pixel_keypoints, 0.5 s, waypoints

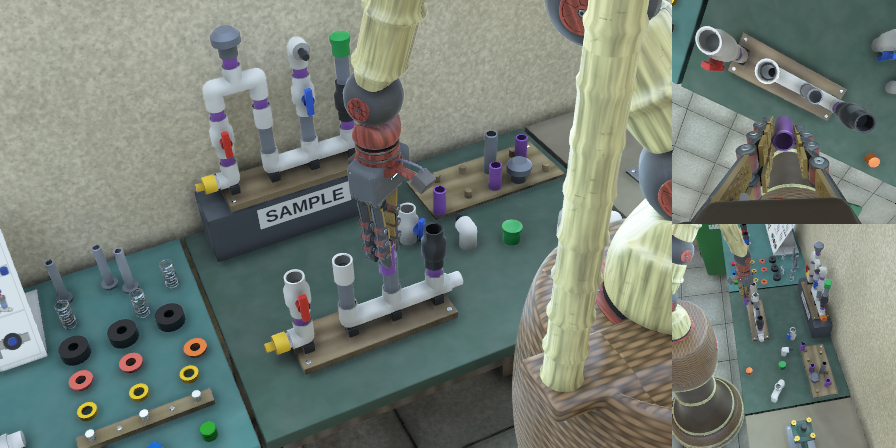R 78 35 1252, 10 75 65, 61 -56 56, 24. Base. Camera 1087, -9 -76 -65

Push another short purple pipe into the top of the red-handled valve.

R452429489458525495466515484 B500500500
